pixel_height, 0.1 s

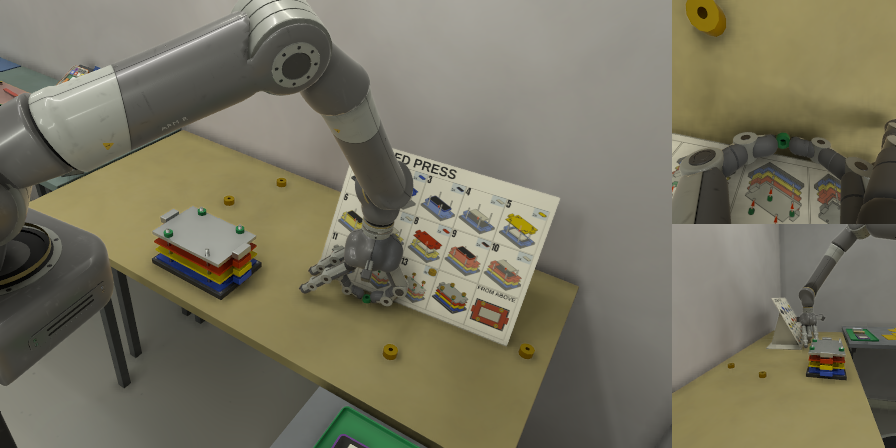R 118 785 834, -1 100 0, -96 -1 27, 13, tips 0 -20 158, 30 125 157, 0 16 160, -30 125 157. Base. Camera 794, 4 58 81, 100 -7 0

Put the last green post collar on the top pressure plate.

R365297008500500500492t500503500i500500500m500495500r500500500 B500500500
